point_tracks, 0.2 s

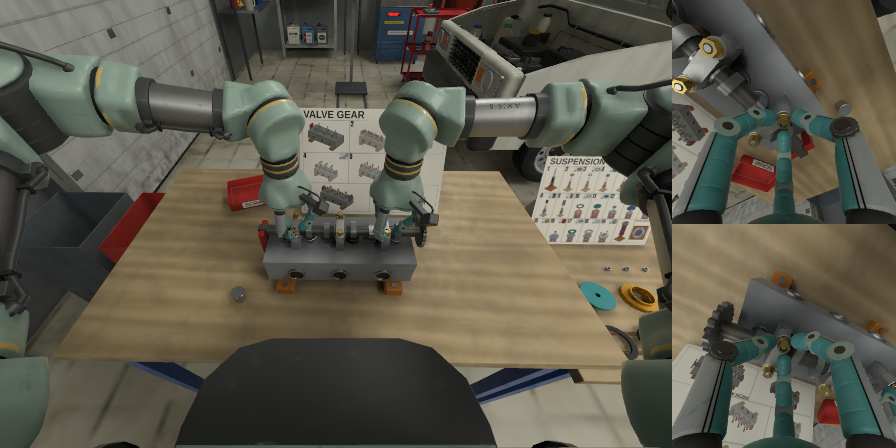R 109 10 533, 0 67 74, -99 -7 7, 20, tips 0 -18 146, 16 9 146, -16 9 147. L -91 8 535, 0 67 75, -18 73 -66, 21, tips 0 19 147, 16 -9 146, -16 -9 147. Base. Head 0 48. Camera 1421, 0 -67 -75
0: (397.1, 183.0, 0.443)
1: (396.2, 228.4, 0.531)
2: (377.1, 227.0, 0.534)
3: (0.000, -0.018, 0.146)
4: (0.016, 0.009, 0.146)
5: (-0.016, 0.009, 0.147)
10: (283.1, 181.9, 0.446)
11: (288.9, 234.0, 0.522)
12: (294.7, 219.6, 0.548)
13: (0.000, 0.019, 0.147)
14: (0.016, -0.009, 0.146)
15: (-0.016, -0.009, 0.147)
base: (0.000, 0.000, 0.000)
head: (-0.002, 0.836)

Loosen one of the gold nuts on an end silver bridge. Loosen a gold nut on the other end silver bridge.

0: (396.7, 183.6, 0.442)
1: (393.6, 228.9, 0.531)
2: (378.9, 227.1, 0.534)
3: (0.000, -0.014, 0.146)
4: (0.012, 0.007, 0.146)
5: (-0.011, 0.006, 0.147)
10: (283.3, 181.9, 0.446)
11: (289.4, 232.2, 0.525)
12: (294.4, 221.1, 0.546)
13: (0.000, 0.014, 0.147)
14: (0.013, -0.007, 0.147)
15: (-0.011, -0.007, 0.147)
head: (-0.003, 0.834)
